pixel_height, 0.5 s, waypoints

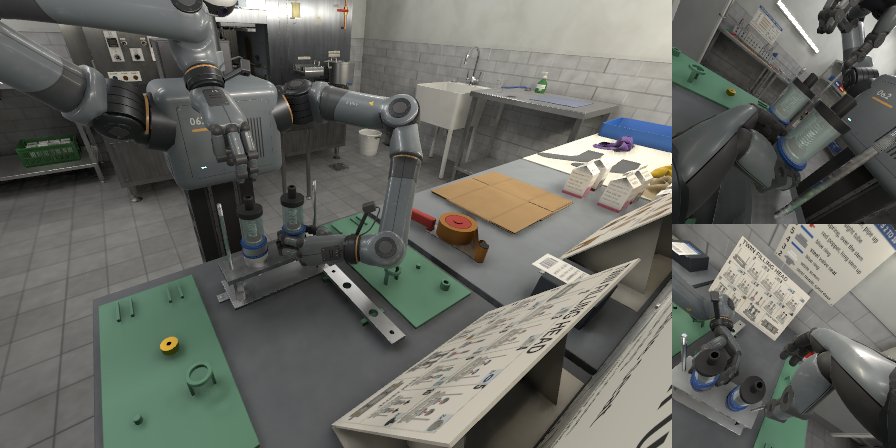R -174 223 530, 1 100 -1, 56 -1 -83, 68, tips 16 4 123, 27 89 125, 6 89 124, -13 40 67. L -83 408 582, -62 20 76, 78 0 63, 46, tips 16 -15 123, 26 -78 124, 6 -76 124, -13 -41 58. Base. Camera 527, 2 55 84, 100 -4 0

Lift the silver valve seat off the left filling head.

R237165304500500500499t500501500i500500500m500500500r500500500 L293227134500500500485t501482497i499511498m500509498r500499499
